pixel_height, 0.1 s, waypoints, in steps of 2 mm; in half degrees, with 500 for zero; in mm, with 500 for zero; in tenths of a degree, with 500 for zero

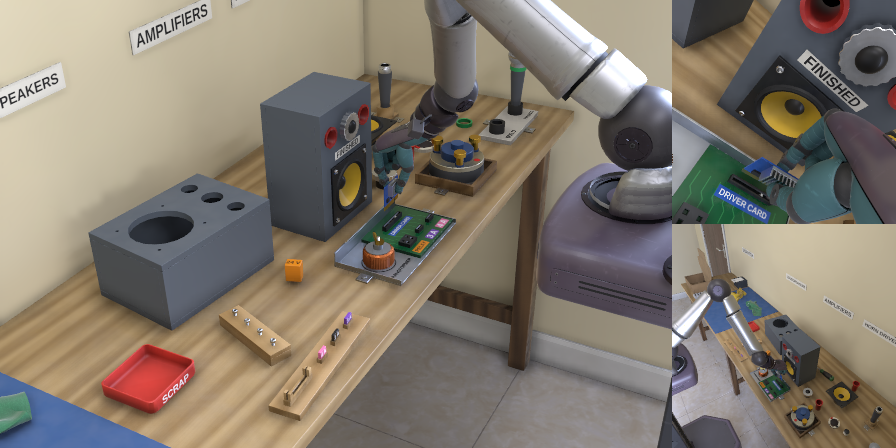R 81 793 1466, 0 100 0, -87 0 50, 0, tips 15 36 124, 16 57 125, 7 45 62, -10 43 56, -22 41 51. Base. Camera 1691, -2 51 86, 100 3 0

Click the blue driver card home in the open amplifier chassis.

R394192439500499501500t503520492i503481491m500500500r500500500l500500500 B500500500
